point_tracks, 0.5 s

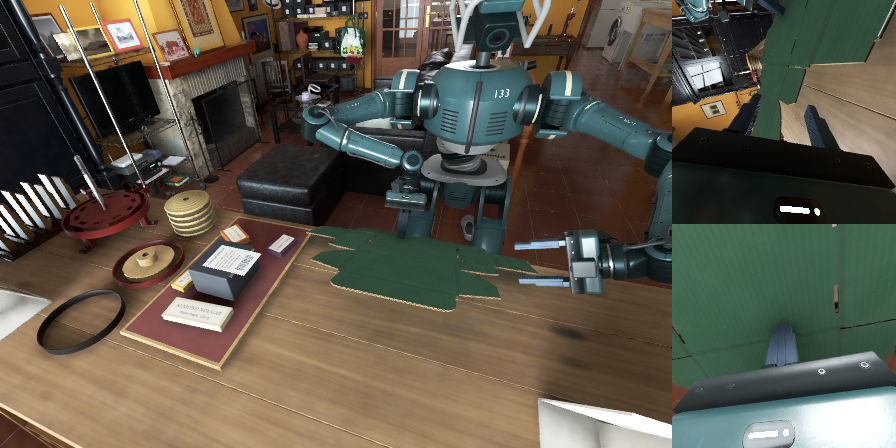R 188 30 950, -12 99 6, -94 -14 30, 0. L 379 78 666, -82 9 56, 20 97 14, 61. Base. Camera 1450, -6 -80 -59
0: (406.1, 192.0, 0.943)
1: (403.9, 234.0, 0.947)
2: (396.9, 233.0, 0.953)
10: (598.1, 260.2, 0.599)
11: (525.1, 280.7, 0.672)
12: (520.2, 242.5, 0.660)
base: (0.000, 0.000, 0.000)

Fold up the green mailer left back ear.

0: (406.0, 192.3, 0.943)
1: (403.9, 234.3, 0.947)
2: (396.8, 233.3, 0.953)
10: (574.6, 259.3, 0.617)
11: (506.2, 281.0, 0.686)
12: (500.6, 243.1, 0.679)
